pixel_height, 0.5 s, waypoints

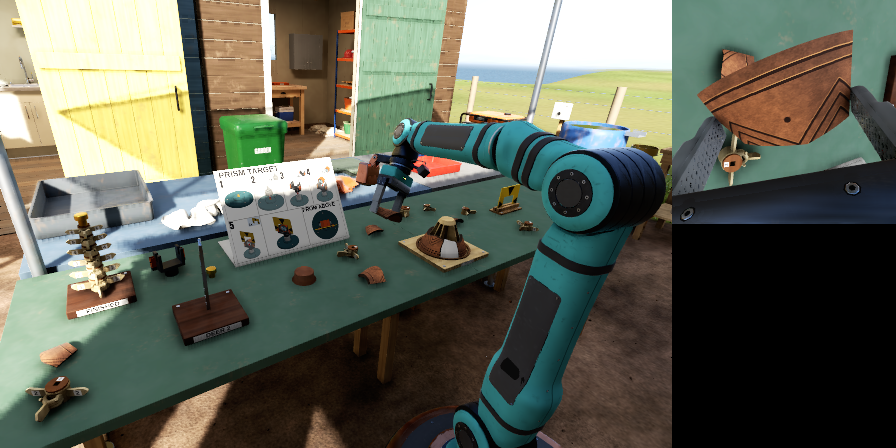R 147 392 948, -31 87 -38, -59 -49 -64, 99. Base. Camera 599, 1 41 91, 100 -3 0

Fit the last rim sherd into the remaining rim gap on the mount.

R383211208500500500488 B440364499
